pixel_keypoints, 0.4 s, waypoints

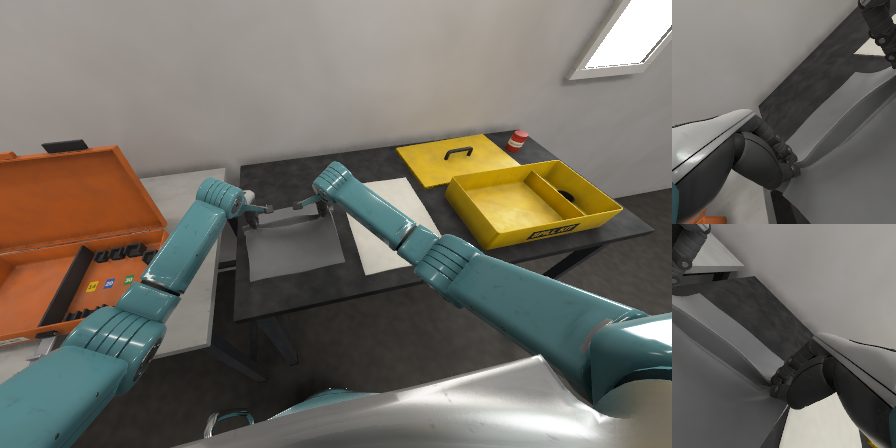R -41 -41 728, 0 63 77, -21 -76 62, 2, tips 15 36 124, 22 50 126, 5 57 124. L -237 -9 702, 0 64 77, 21 75 -62, 0, tips 16 -31 124, 21 -45 124, 4 -42 123. Base. Head -11 50. Camera 634, 0 -64 -77

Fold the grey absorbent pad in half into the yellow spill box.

R483396405485454421485449414t505534484i496474486m499493496 L396412399412471413412463414t504465485i497521488m501506496
